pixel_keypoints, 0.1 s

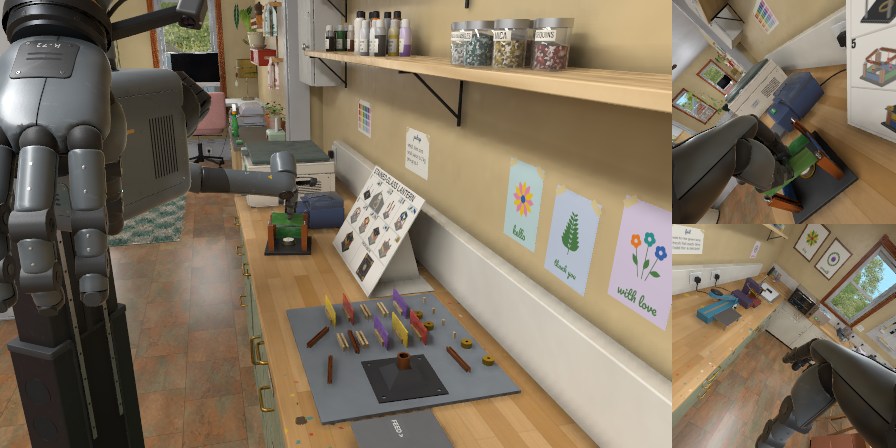R -161 15 358, 0 94 33, 19 32 -93, 96, tips 17 -13 122, 29 106 123, 6 107 125, -18 107 121. L -145 -31 1710, -7 90 42, -2 42 -91, 0, tips 17 -41 123, 24 -55 124, 6 -54 124, -14 -43 56. Base. Camera 660, 0 -95 -32

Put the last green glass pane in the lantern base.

R230252501t500500500 L455433501453488501454484501t503478491i499511496m500510495r500500500 B500500500
